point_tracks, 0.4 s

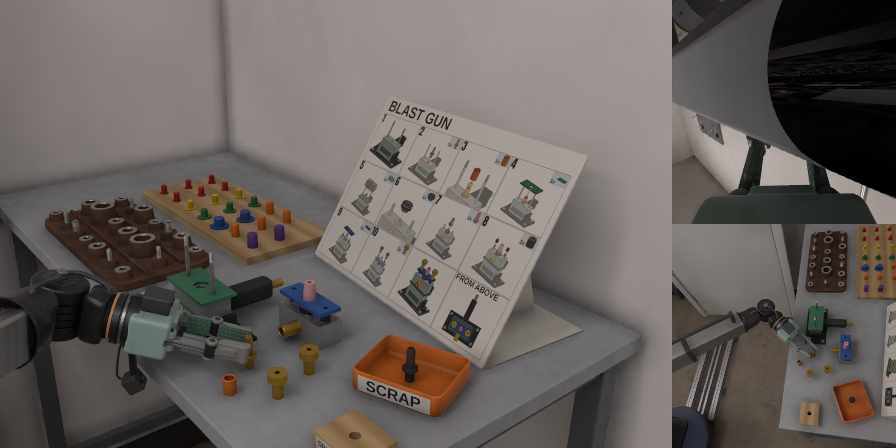R -124 152 919, 97 23 12, -3 -38 93, 27. Camera 522, 1 -93 -37
0: (143.4, 322.4, 0.904)
1: (235.7, 352.4, 0.897)
2: (239.2, 332.9, 0.941)

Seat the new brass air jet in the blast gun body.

0: (119.8, 317.2, 0.901)
1: (212.3, 347.3, 0.894)
2: (216.9, 328.0, 0.937)
